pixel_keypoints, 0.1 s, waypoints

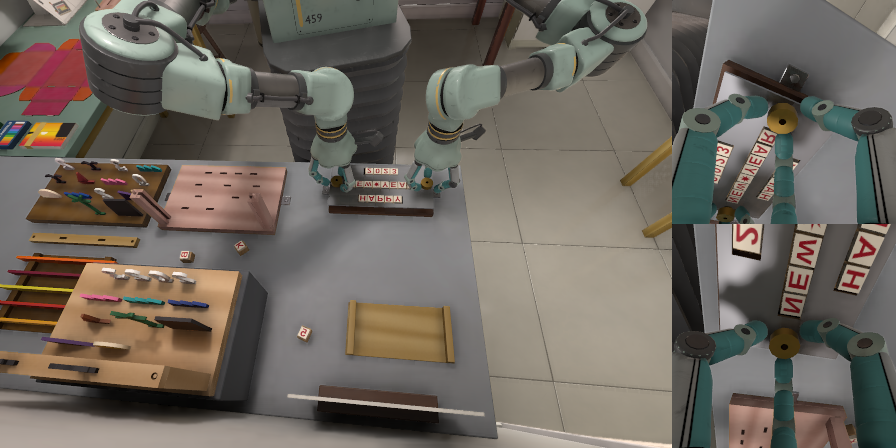R 3 -105 740, 7 49 87, -40 81 -43, 34, tips 0 -25 146, 21 12 147, -22 12 147. L 209 -96 718, 7 49 87, 78 52 -35, 33, tips 0 25 147, 22 -12 147, -21 -12 147. Base. Camera 640, -7 -49 -87

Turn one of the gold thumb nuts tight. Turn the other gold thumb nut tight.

R496378499496422499504443500t500502500i498499500m502499500 L601380500600434513580437488t500498500i498501500m502501500 B500500500
